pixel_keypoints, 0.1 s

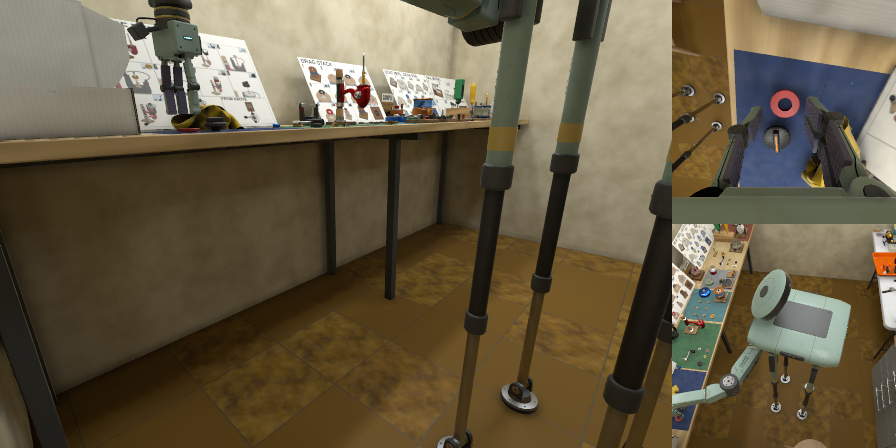R -316 -248 701, 2 95 30, -81 -17 57, 54. Base. Camera 802, -2 -95 -30

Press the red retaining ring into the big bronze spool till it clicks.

R340227500360321497339323502
